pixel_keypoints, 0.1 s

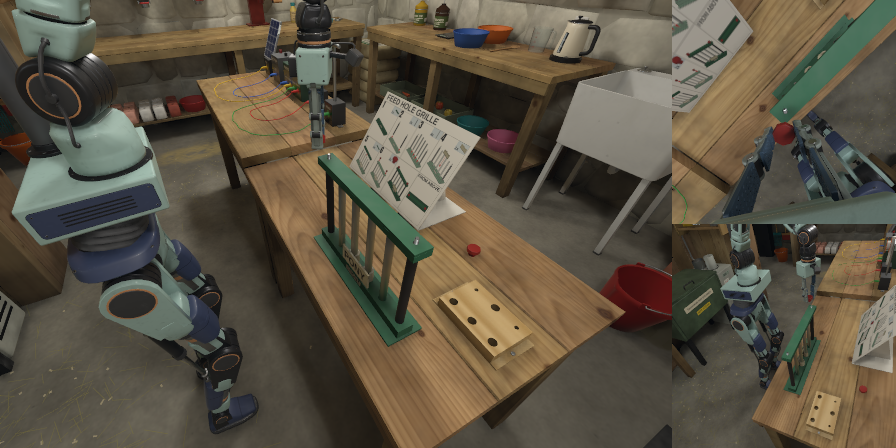R -41 -203 708, 0 76 65, -7 65 -76, 34. Base. Camera 621, -1 -76 -65

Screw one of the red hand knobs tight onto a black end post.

R480287491484367474483373510 B500500500
